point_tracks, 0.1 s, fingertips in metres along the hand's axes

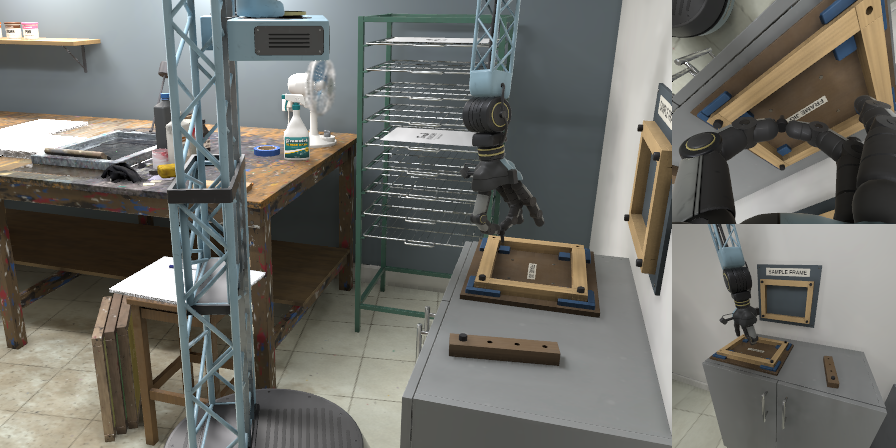R 393 14 1572, 19 94 27, 82 -30 48, 8, tips 0 -19 158, 30 94 176, 0 12 160, -30 99 175. Camera 641, 0 -95 -33
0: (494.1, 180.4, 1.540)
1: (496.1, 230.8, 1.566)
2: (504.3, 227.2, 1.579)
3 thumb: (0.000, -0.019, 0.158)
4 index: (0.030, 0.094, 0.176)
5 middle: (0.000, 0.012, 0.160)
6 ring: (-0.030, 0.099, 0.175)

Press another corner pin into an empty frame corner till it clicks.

0: (495.4, 175.2, 1.599)
1: (494.8, 223.3, 1.629)
2: (500.8, 221.3, 1.639)
3 thumb: (0.000, -0.014, 0.155)
5 middle: (0.000, 0.004, 0.155)
